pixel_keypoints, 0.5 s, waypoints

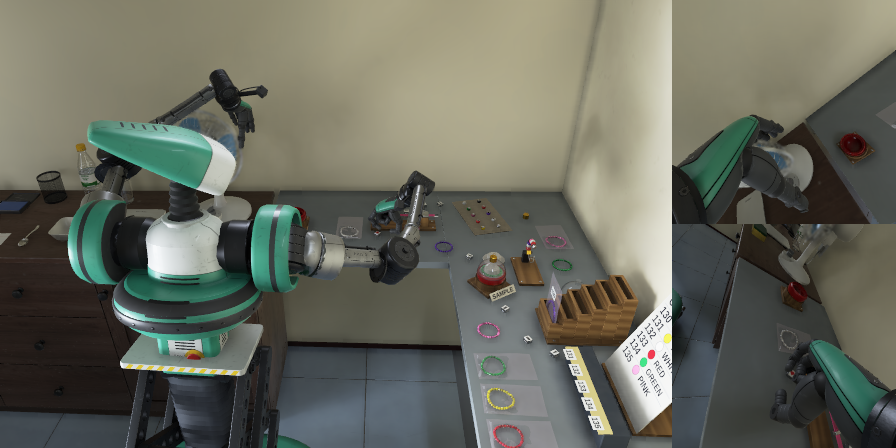R 156 25 1784, 4 84 55, -84 -27 47, 17, tips 17 25 106, 17 69 107, 6 43 74, -10 40 66, -22 39 60. L -270 -263 1706, 3 85 53, -11 53 -84, 96, tips 15 12 123, 21 -106 124, 4 -106 125, -13 -107 122, -28 -104 102. Base. Camera 1022, -3 -85 -53

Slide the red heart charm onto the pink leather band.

R537456508549498518536492520t501500500i500500500m500501500r500500500l500500500 L405311500
